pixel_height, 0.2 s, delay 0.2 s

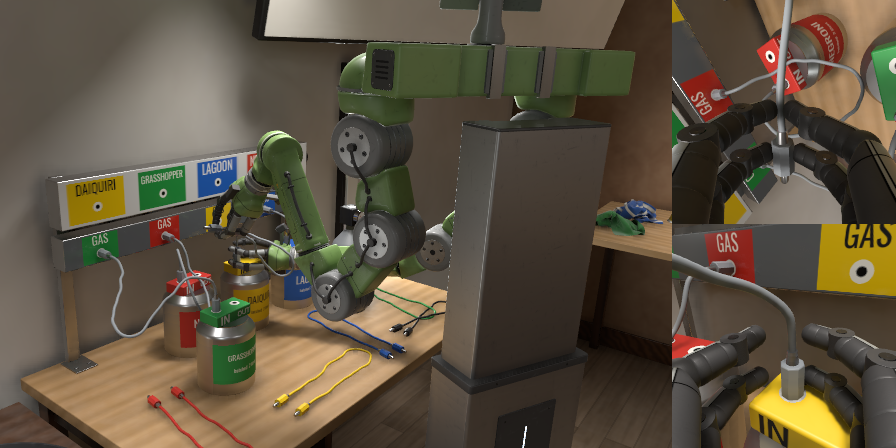R -245 552 1562, -99 0 13, 13 -3 99, 25, tips 18 -20 146, 18 21 146, -18 21 147, -18 -20 147. L -235 419 1348, -51 77 38, 32 58 -75, 3, tips 19 6 148, 18 -12 148, -18 -14 146, -18 14 146. Base. Camera 767, 1 28 96, 100 -4 0

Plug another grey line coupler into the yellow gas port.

R235252216500500500501t500499500i500500500m500500500r500499500 L224227348500500500497t500481490i500528486m500523489r500478490 B500500500
